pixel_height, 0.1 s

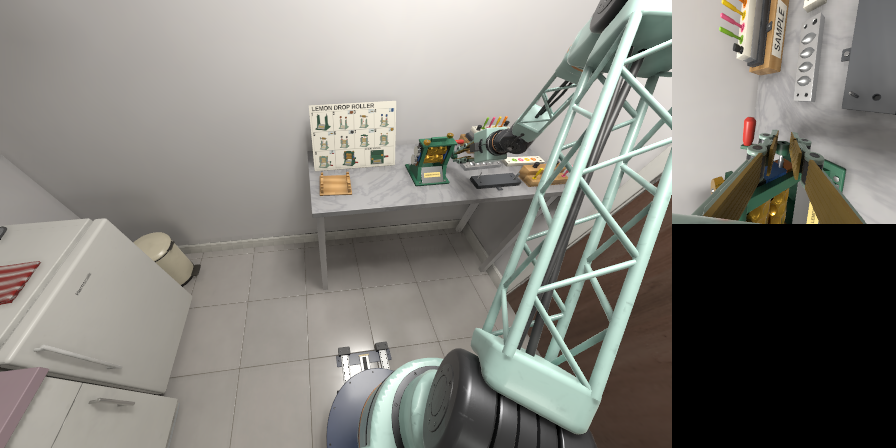R 578 636 965, -8 69 72, 7 72 -69, 23. Base. Camera 741, 0 76 65, 100 0 0

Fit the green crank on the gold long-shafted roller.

R457155106500500500491 B500500500
